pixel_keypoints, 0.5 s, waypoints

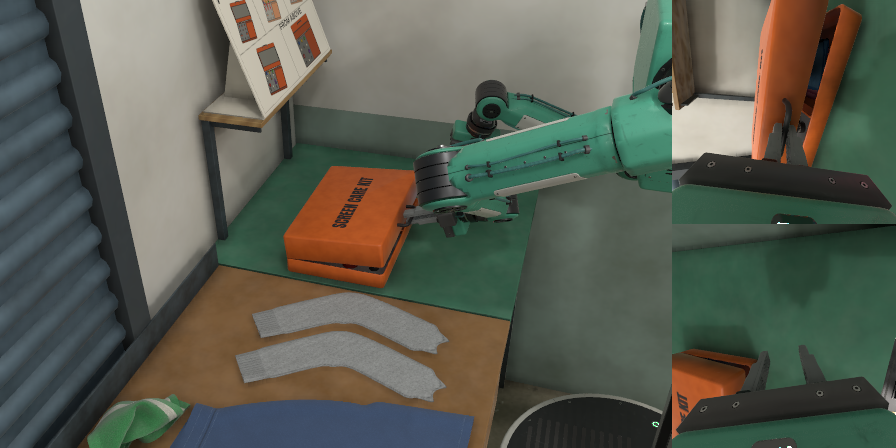R 312 -140 1797, -18 67 72, 97 22 4, 43. L 169 -16 1653, -88 15 46, 36 83 42, 8. Base. Camera 999, -3 -83 -55

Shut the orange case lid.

L624482504576500502573488504 B500500500
